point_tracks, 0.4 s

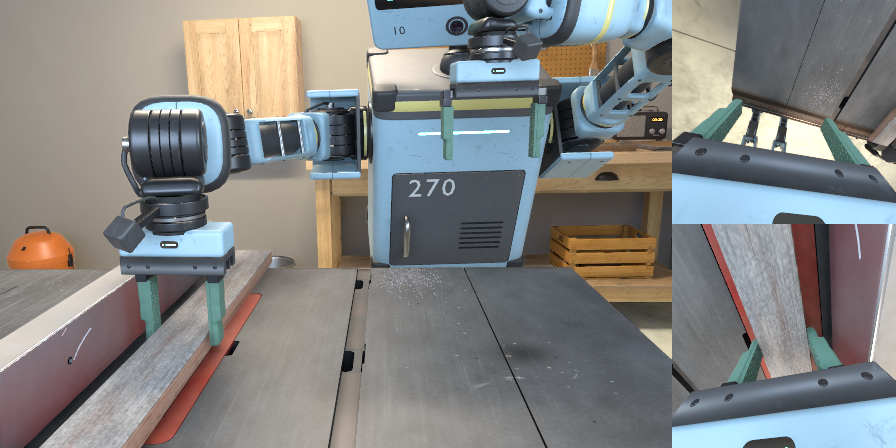R -168 120 622, 2 98 22, -100 0 8, 60. L 219 -104 789, 3 98 22, -100 3 1, 110. Camera 1237, -3 -98 -22
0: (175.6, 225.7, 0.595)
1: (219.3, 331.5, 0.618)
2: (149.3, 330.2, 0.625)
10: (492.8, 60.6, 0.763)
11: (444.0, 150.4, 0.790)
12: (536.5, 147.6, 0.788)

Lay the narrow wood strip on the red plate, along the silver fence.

0: (175.7, 229.4, 0.596)
1: (225.9, 335.3, 0.618)
2: (142.7, 333.6, 0.626)
10: (493.0, 60.5, 0.763)
11: (444.2, 150.3, 0.790)
12: (536.6, 147.5, 0.788)
